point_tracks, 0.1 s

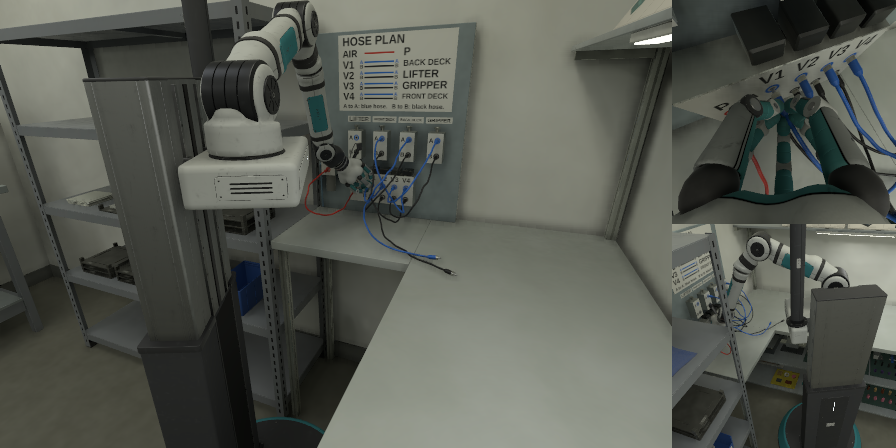R 118 -146 1395, 63 43 65, 4 81 -58, 11, tips 0 -13 147, 13 -4 147, 9 11 147, -8 11 147, -12 -4 147. Base. Camera 530, -2 -93 -37
0: (346.9, 168.0, 1.317)
1: (365.8, 181.6, 1.404)
2: (366.5, 187.8, 1.386)
3: (0.000, -0.013, 0.147)
4: (0.013, -0.004, 0.147)
5: (0.009, 0.011, 0.147)
6: (-0.008, 0.011, 0.147)
7: (-0.012, -0.004, 0.147)
base: (0.000, 0.000, 0.000)

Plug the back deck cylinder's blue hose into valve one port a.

0: (347.0, 168.7, 1.316)
1: (366.1, 182.5, 1.401)
2: (366.7, 186.5, 1.390)
4: (0.012, -0.004, 0.147)
5: (0.000, 0.008, 0.144)
6: (0.000, 0.009, 0.144)
